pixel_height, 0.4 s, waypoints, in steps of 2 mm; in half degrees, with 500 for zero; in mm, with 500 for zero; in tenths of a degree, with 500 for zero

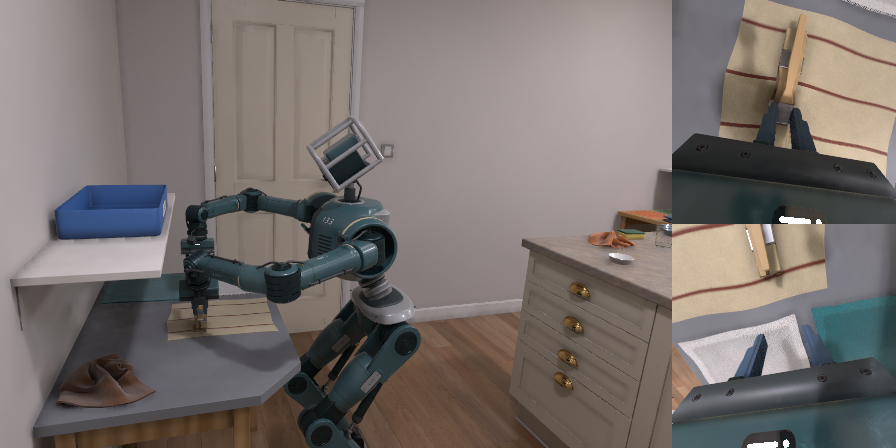R -462 573 1525, 2 99 -10, -96 -1 -28, 50. L -395 612 1312, -12 88 45, 96 -1 28, 19. Base. Camera 1426, 1 24 97, 100 -4 0

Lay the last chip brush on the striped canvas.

L199313399500500500496 B500500500
